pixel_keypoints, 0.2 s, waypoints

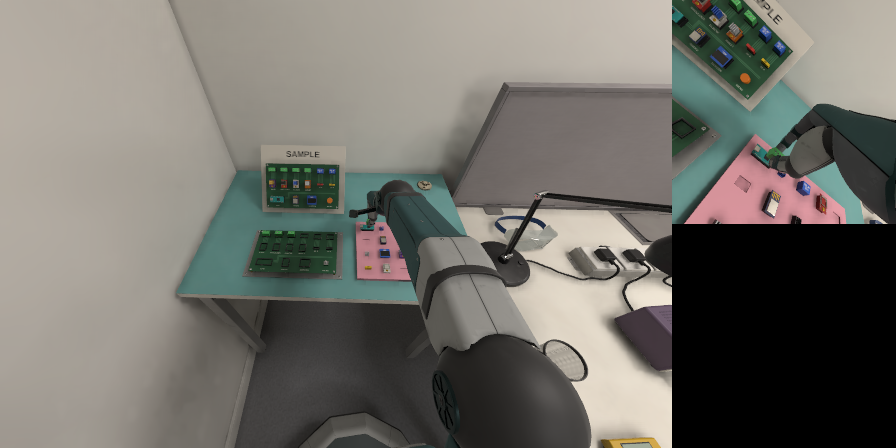R 107 -14 720, -3 62 78, 2 -78 63, 2, tips 15 34 124, 16 56 126, 6 44 65. Base. Head 83 49. Camera 605, 0 -65 -76

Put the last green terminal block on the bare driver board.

R540449500534494504533490496t501507498i501492498m500500500 B447500500 E501500
